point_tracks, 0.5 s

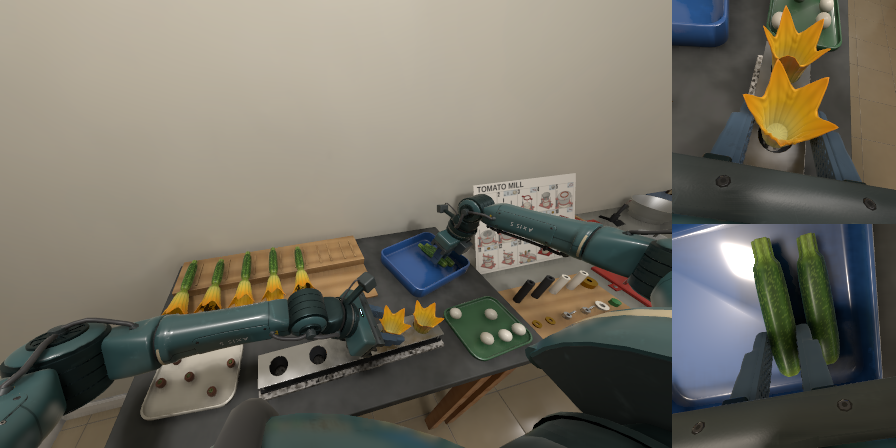R 317 105 692, -10 69 72, 88 -28 39, 22. L 117 218 474, 79 35 51, 24 58 -78, 46. Base. Head -18 37. Camera 537, 0 -80 -60
0: (456.9, 231.4, 0.605)
1: (432.9, 259.4, 0.683)
2: (442.5, 254.7, 0.700)
10: (347.0, 318.3, 0.414)
11: (397.4, 341.2, 0.449)
12: (383.8, 311.8, 0.500)
base: (0.000, 0.000, 0.000)
head: (-0.318, 0.645)

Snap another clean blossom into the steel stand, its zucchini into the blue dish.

0: (455.6, 234.8, 0.612)
1: (430.3, 263.0, 0.688)
2: (443.2, 256.6, 0.710)
10: (346.6, 321.8, 0.421)
11: (397.9, 348.0, 0.450)
12: (381.7, 312.0, 0.513)
